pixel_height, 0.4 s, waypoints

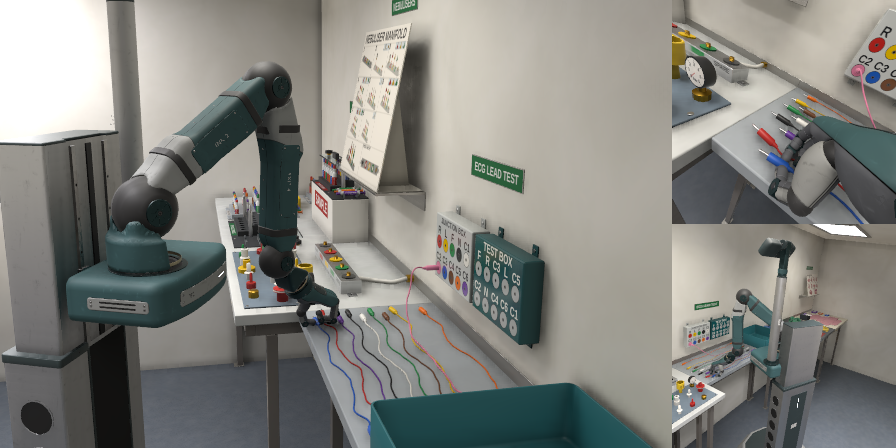R -41 580 1499, -10 95 30, 95 0 32, 1, tips 18 34 106, 19 56 107, 7 43 71. Base. Camera 575, 0 22 98, 100 0 0

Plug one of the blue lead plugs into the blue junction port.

R317311033501505504499t500503499i500496499m500500495
